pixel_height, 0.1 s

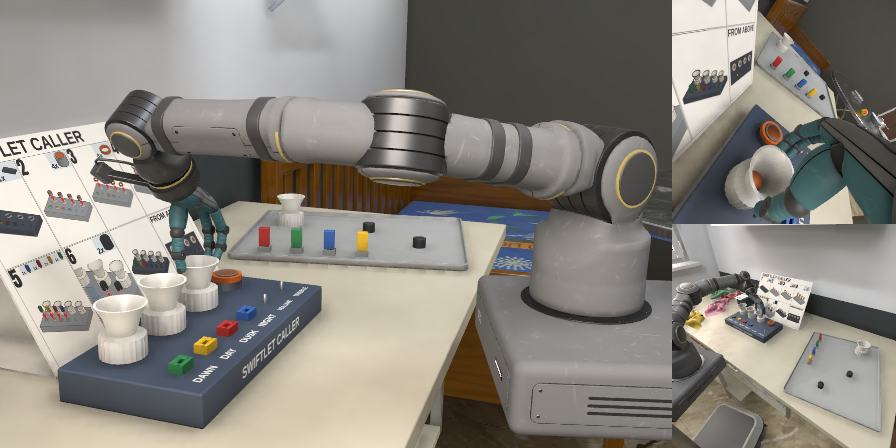R -183 286 946, 0 100 0, 48 0 88, 57, tips 9 4 104, 21 73 106, 6 73 106. Base. Camera 395, 0 24 97, 100 -1 0

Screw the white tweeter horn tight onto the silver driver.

R199244127500501500513t503493500i500506500m500507500 B500500500
